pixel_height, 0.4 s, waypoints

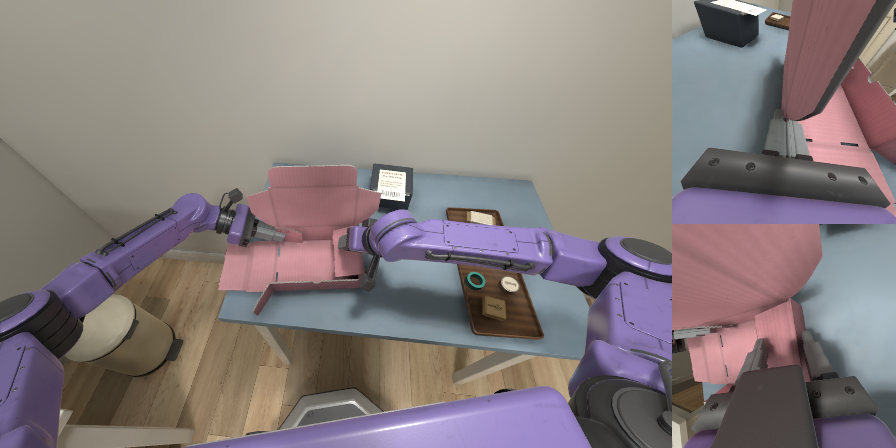R 43 569 365, -31 84 45, 95 32 5, 51. L -147 598 416, 90 43 0, 0 0 -100, 5. Base. Head -8 53. Camera 634, 0 80 60, 100 0 0

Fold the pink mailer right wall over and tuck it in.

R354249043530504454490 L279233036500500500495 B500500500
